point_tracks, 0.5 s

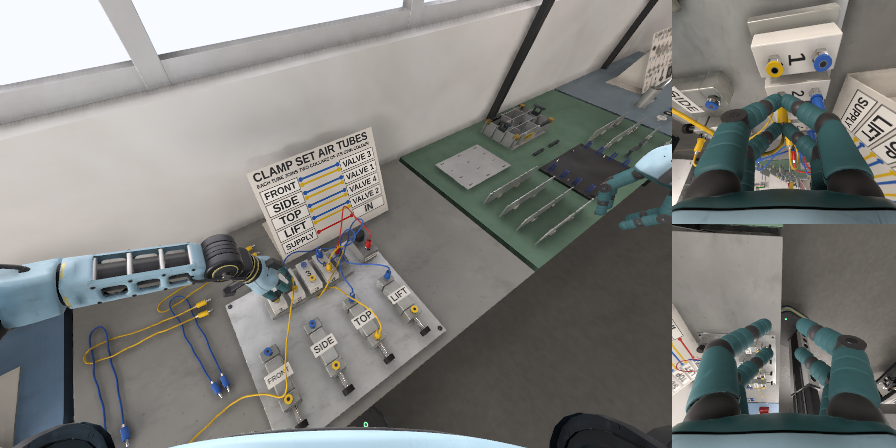R 539 -21 497, -12 68 73, 58 64 -50, 25, tips 19 -20 131, 19 21 131, -19 20 131, -19 -21 131. L -133 153 667, 36 41 84, -42 -73 53, 0, tips 19 3 132, 19 -8 133, -19 -9 132, -19 5 132. Base. Head -1 52. Camera 733, 0 -62 -79
0: (686.6, 157.9, 0.410)
1: (604.5, 204.7, 0.509)
2: (631.0, 219.4, 0.486)
3: (0.019, -0.020, 0.131)
4: (0.019, 0.021, 0.131)
5: (-0.019, 0.020, 0.131)
6: (-0.019, -0.021, 0.131)
10: (254.0, 270.9, 0.566)
11: (281.7, 279.4, 0.672)
12: (284.2, 286.1, 0.662)
13: (0.019, 0.003, 0.132)
14: (0.019, -0.008, 0.133)
15: (-0.019, -0.009, 0.132)
16: (-0.019, 0.005, 0.132)
base: (0.000, 0.000, 0.000)
head: (-0.015, 0.905)

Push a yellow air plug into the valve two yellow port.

0: (686.2, 157.8, 0.410)
1: (604.4, 204.6, 0.509)
2: (630.7, 219.2, 0.486)
6: (-0.019, -0.020, 0.131)
10: (255.6, 274.3, 0.577)
11: (282.5, 282.2, 0.684)
12: (285.0, 289.0, 0.673)
13: (0.019, -0.005, 0.128)
14: (0.019, 0.005, 0.127)
15: (-0.019, 0.004, 0.127)
16: (-0.019, -0.006, 0.127)
